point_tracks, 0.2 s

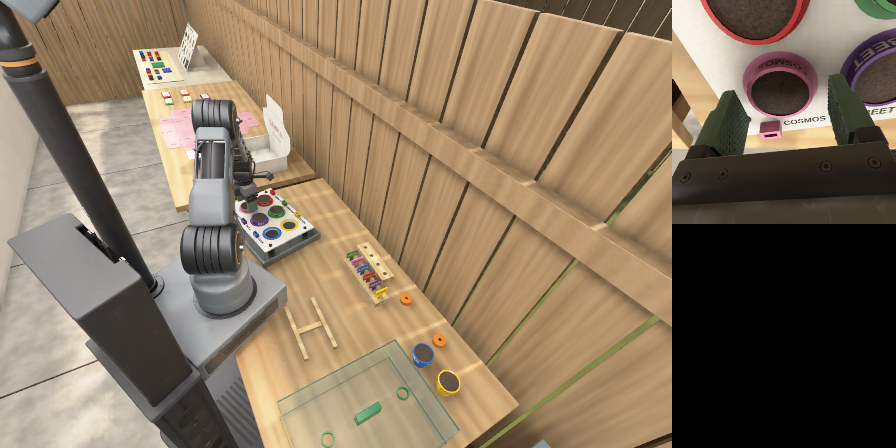R -343 -82 1251, -6 74 67, 64 54 -54, 72. Base. Camera 1691, 6 -74 -67
0: (242.1, 175.9, 1.170)
1: (240.5, 195.8, 1.276)
2: (252.3, 207.9, 1.226)
base: (0.000, 0.000, 0.000)

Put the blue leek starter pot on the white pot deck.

0: (247.5, 174.1, 1.136)
1: (246.0, 194.6, 1.242)
2: (257.2, 207.5, 1.190)
